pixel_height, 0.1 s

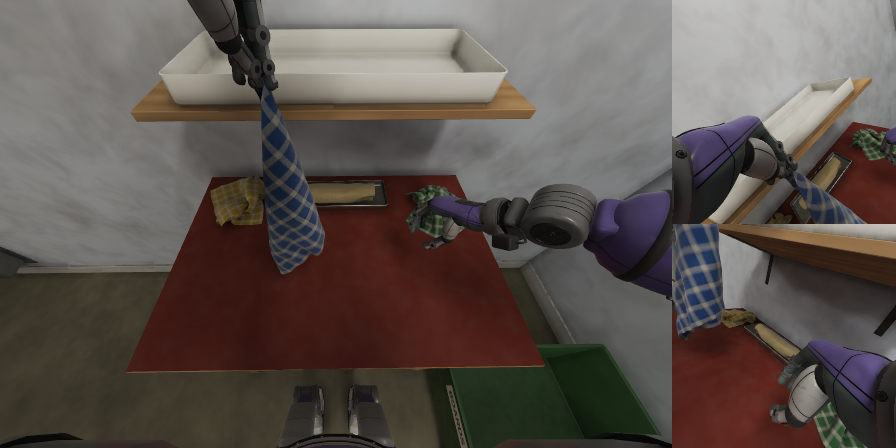R 189 417 268, -30 95 -4, -43 -10 90, 30, tips 15 24 124, 21 69 125, 4 69 125, -13 70 122. L -84 105 271, 13 97 22, -33 25 -91, 0, tips 14 -48 124, 26 -48 125, 4 -49 126, -13 -47 122. Base. Head 0 54. Camera 568, 0 81 58, 100 0 0

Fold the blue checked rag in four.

R420234151500500500499t500499500m500501501 L258077463500514500500t503480491i493512495m501509495r500499500 B500500500 E500500
